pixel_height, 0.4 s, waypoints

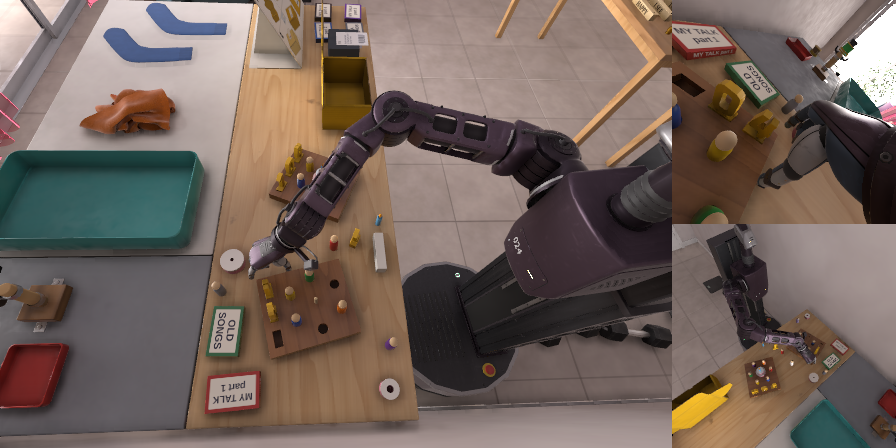R -125 715 253, 1 100 -5, -97 0 -26, 50, tips 13 -3 104, 13 82 105, 5 37 62, -8 34 56, -18 32 50. Camera 775, 4 88 47, 100 -4 0

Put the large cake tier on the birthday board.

R255265054532461515499t500500500i500500500m500500500r500500499l500500499
